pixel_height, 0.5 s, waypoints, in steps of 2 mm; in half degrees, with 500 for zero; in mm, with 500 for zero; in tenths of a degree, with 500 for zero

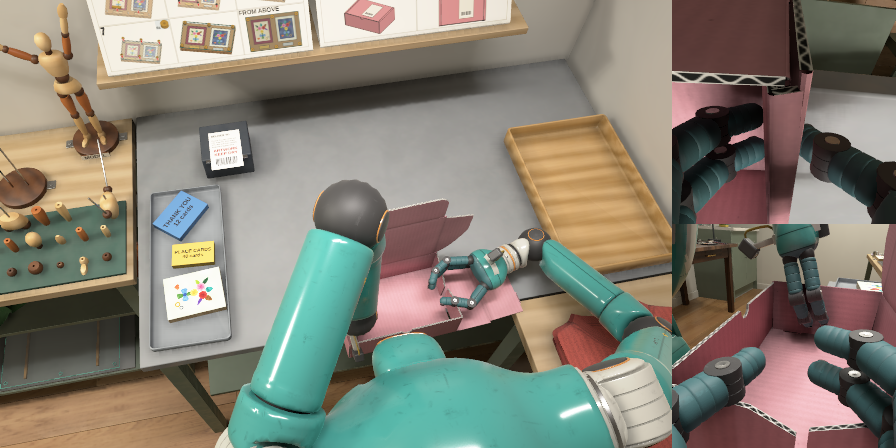R 224 1083 492, -89 7 -45, -45 -10 89, 27, tips 0 -20 144, 12 26 146, -12 22 146. L 18 1127 446, -9 94 33, -97 -1 -24, 13, tips 0 11 142, 12 -19 145, -12 -18 146. Base. Camera 1944, 0 85 52, 100 -1 0

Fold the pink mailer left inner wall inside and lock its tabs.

R440295424498500500509t500493501i500499500m500503500 L340320409500501499487t500490497i500509498m500514496 B500499501
